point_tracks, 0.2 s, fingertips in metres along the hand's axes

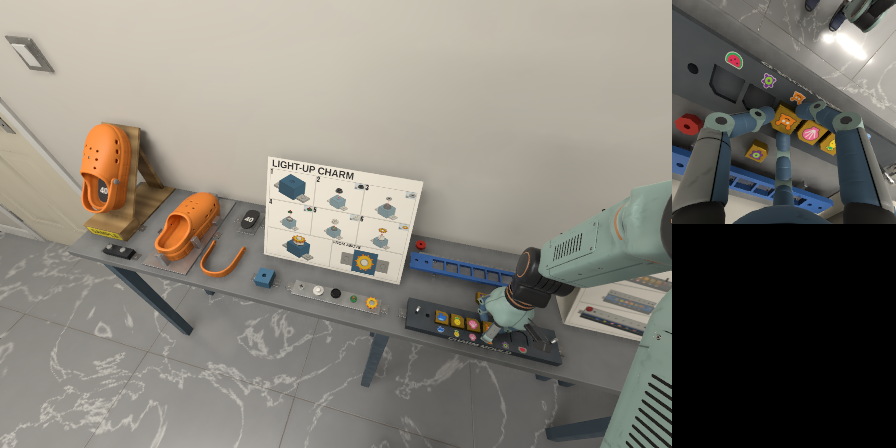R 382 254 695, 1 67 74, -97 -16 17, 30, tips 0 -21 145, 22 11 146, -20 10 146. Base. Camera 730, 0 -65 -76
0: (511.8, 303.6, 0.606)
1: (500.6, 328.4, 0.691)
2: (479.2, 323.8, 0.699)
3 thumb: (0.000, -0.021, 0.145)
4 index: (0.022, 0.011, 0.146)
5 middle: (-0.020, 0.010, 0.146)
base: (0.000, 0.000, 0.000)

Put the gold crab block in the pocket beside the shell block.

0: (511.1, 304.2, 0.608)
1: (496.9, 328.1, 0.694)
2: (481.8, 324.9, 0.700)
3 thumb: (0.000, -0.013, 0.142)
4 index: (0.005, 0.005, 0.138)
5 middle: (-0.005, 0.005, 0.139)
